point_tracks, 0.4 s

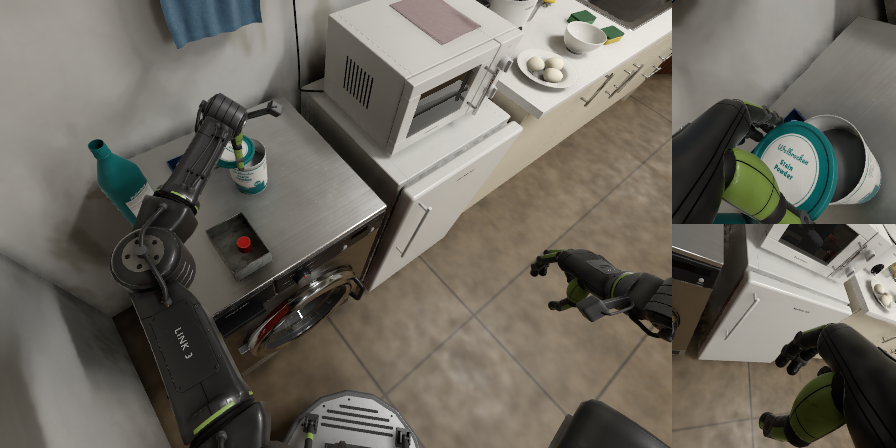R 398 119 653, -8 51 85, -11 -86 50, 50, tips 15 14 124, 24 79 125, 6 79 126, -10 40 66, -21 40 59. L -251 -186 846, -10 50 86, 42 80 -42, 96, tips 15 15 122, 22 -107 124, 4 -107 125, -12 -103 121, -28 -101 104. Camera 812, 8 -51 -86
0: (591.6, 259.3, 0.551)
1: (554.4, 304.4, 0.636)
2: (538.8, 269.2, 0.671)
3: (0.015, 0.014, 0.124)
4: (0.024, 0.079, 0.125)
5: (0.006, 0.079, 0.126)
6: (-0.010, 0.040, 0.066)
7: (-0.021, 0.040, 0.059)
10: (223.2, 108.1, 0.743)
11: (239.5, 164.1, 0.822)
12: (225.1, 130.2, 0.870)
13: (0.015, 0.015, 0.122)
14: (0.022, -0.107, 0.124)
15: (0.004, -0.107, 0.125)
16: (-0.012, -0.103, 0.121)
17: (-0.028, -0.101, 0.104)

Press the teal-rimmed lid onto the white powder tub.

0: (591.5, 259.3, 0.551)
1: (554.4, 304.4, 0.636)
2: (538.8, 269.0, 0.671)
3: (0.015, 0.014, 0.125)
10: (231.3, 107.5, 0.756)
11: (246.2, 162.0, 0.836)
12: (232.2, 129.9, 0.882)
13: (0.016, 0.005, 0.125)
14: (0.021, -0.101, 0.126)
15: (0.003, -0.104, 0.124)
16: (-0.012, -0.100, 0.123)
17: (-0.028, -0.102, 0.104)
